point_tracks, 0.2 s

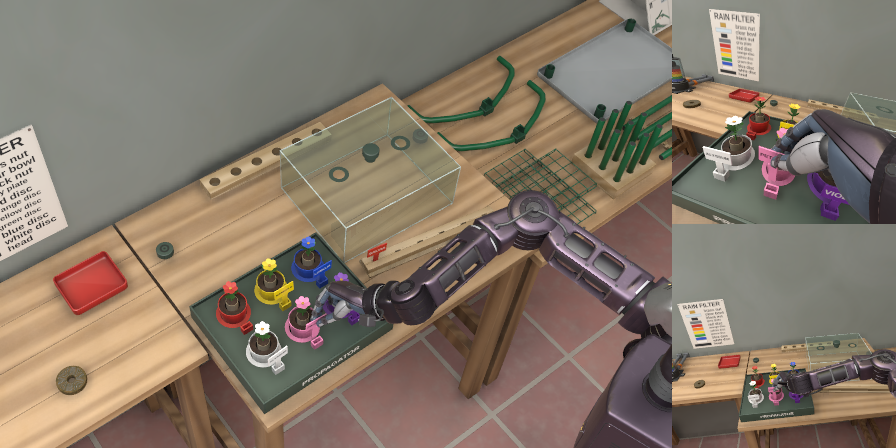R -29 174 1605, -57 65 50, -53 -76 37, 0, tips 13 34 105, 20 44 106, 5 44 106, -8 36 47, -18 35 42. Base. Camera 1511, 3 -60 -80
0: (357.2, 277.4, 1.544)
1: (321.9, 322.2, 1.601)
2: (316.2, 313.5, 1.609)
3: (0.013, 0.034, 0.105)
4: (0.020, 0.044, 0.106)
5: (0.005, 0.044, 0.106)
6: (-0.008, 0.036, 0.047)
7: (-0.018, 0.035, 0.042)
base: (0.000, 0.000, 0.000)

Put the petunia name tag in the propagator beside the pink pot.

0: (357.1, 277.0, 1.547)
1: (322.2, 322.3, 1.603)
2: (316.3, 313.6, 1.610)
3: (0.015, 0.045, 0.102)
4: (0.019, 0.039, 0.104)
5: (0.005, 0.039, 0.103)
6: (-0.008, 0.035, 0.048)
